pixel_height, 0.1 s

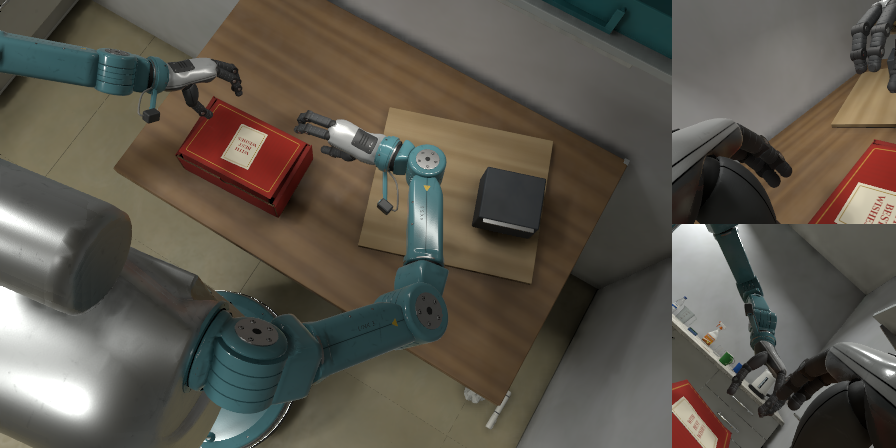R -45 1143 490, -67 67 33, -60 -74 30, 59, tips 15 10 124, 21 84 125, 4 84 125. L -226 1167 580, 34 93 -15, -77 18 -62, 56, tips 15 -11 125, 21 -82 126, 4 -83 125. Base. Camera 1328, 0 96 27, 100 0 0

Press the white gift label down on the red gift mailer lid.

R318137193500500500501t500499500i500501500m500501500 L202084179500500500504t500502500i500498500m500498500 B500500500
